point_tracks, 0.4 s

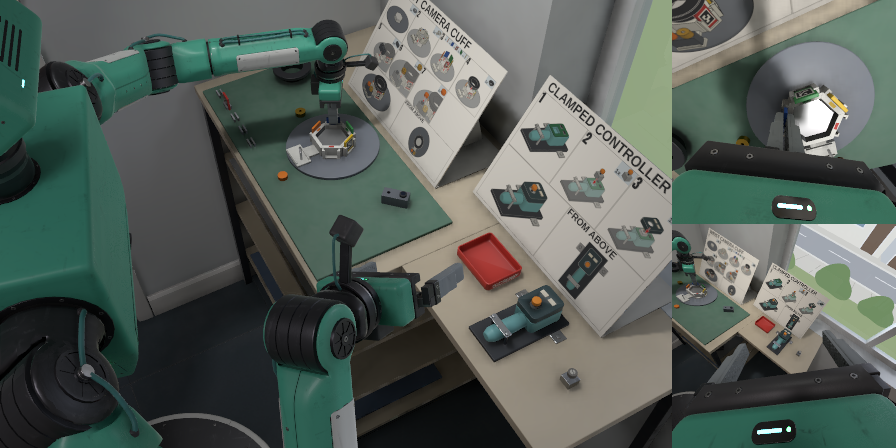R 91 60 877, 56 -23 79, 81 -2 -58, 110. L -6 -249 1668, 4 65 76, -6 76 -65, 4. Base. Camera 2023, -4 -65 -76
0: (356.8, 303.3, 0.782)
1: (365.1, 270.7, 0.915)
2: (457.9, 272.8, 0.839)
10: (329.9, 74.5, 1.577)
11: (332.1, 119.4, 1.660)
12: (332.8, 112.6, 1.676)
base: (0.000, 0.000, 0.000)

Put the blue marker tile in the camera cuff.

0: (356.7, 303.5, 0.782)
1: (365.1, 270.7, 0.915)
2: (457.9, 272.9, 0.839)
10: (329.9, 75.1, 1.578)
11: (332.0, 122.0, 1.657)
12: (333.0, 111.1, 1.682)
